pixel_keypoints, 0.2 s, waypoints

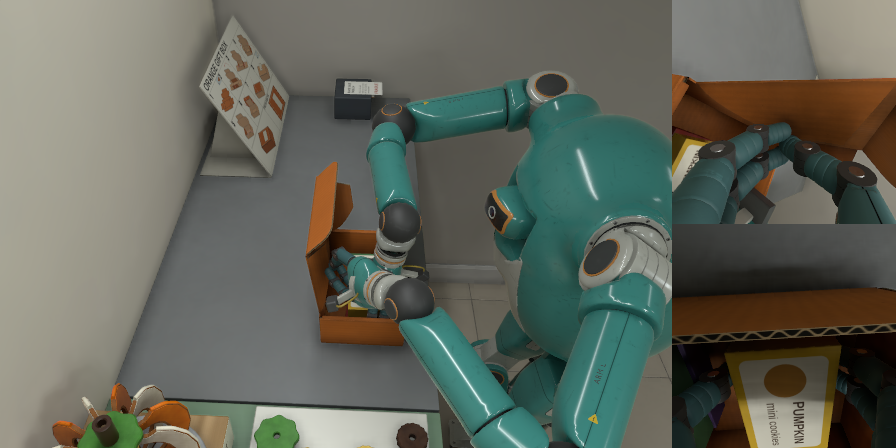R 75 172 1147, -16 74 65, -5 65 -76, 72, tips 0 -45 146, 12 43 147, -12 44 147. L -1 82 1037, -47 -14 87, -27 -92 -29, 0, tips 0 5 144, 12 -2 146, -12 -2 146. Base. Camera 920, 0 -74 -67

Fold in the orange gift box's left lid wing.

R549571508536604509536659506t500501500i500505501m500501500 L520580508485552507488567507t500492496i500506498m500506497 B500500500
